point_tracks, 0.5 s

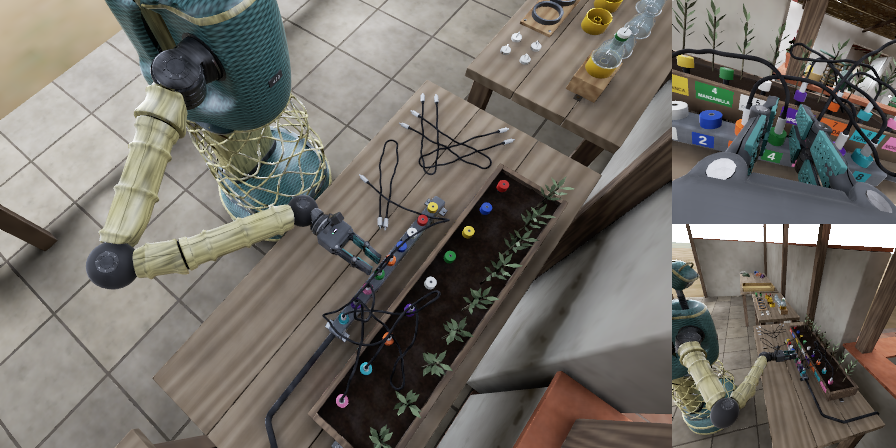R 88 98 1060, 78 58 -25, -63 72 -29, 26. Camera 1100, -5 -41 -91
0: (333.0, 233.7, 1.090)
1: (374.1, 254.3, 1.067)
2: (363.3, 267.5, 1.053)

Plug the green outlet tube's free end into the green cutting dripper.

0: (316.4, 202.1, 1.066)
1: (356.5, 226.1, 1.070)
2: (345.4, 238.9, 1.058)
